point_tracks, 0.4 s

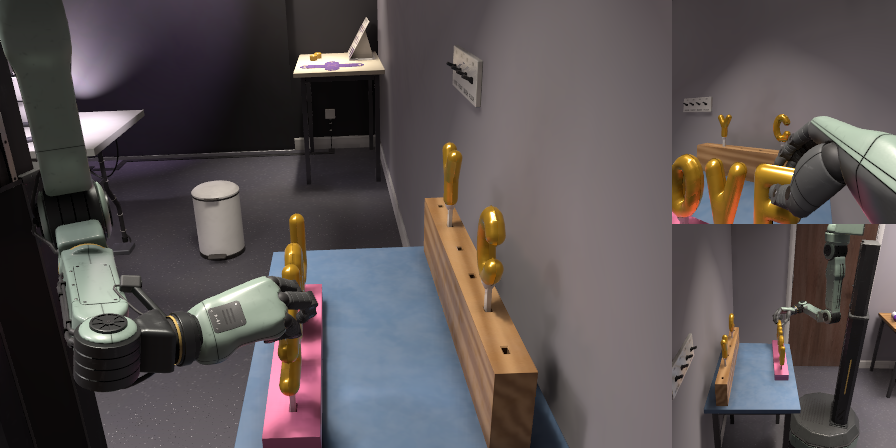R -73 132 875, 39 28 88, 84 -50 -21, 24, tips 20 33 148, 31 77 150, 8 76 149, -14 51 67. Base. Camera 670, -4 -92 -39
0: (240.2, 301.3, 0.770)
1: (271.5, 322.4, 0.880)
2: (297.1, 307.9, 0.870)
3: (0.020, 0.033, 0.148)
4: (0.031, 0.077, 0.150)
5: (0.008, 0.076, 0.149)
6: (-0.014, 0.051, 0.067)
base: (0.000, 0.000, 0.000)

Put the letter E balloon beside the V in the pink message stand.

0: (240.5, 303.7, 0.771)
1: (275.7, 322.3, 0.880)
2: (293.0, 312.5, 0.873)
3: (0.021, 0.038, 0.147)
4: (0.030, 0.074, 0.150)
5: (0.009, 0.074, 0.149)
6: (-0.013, 0.051, 0.068)
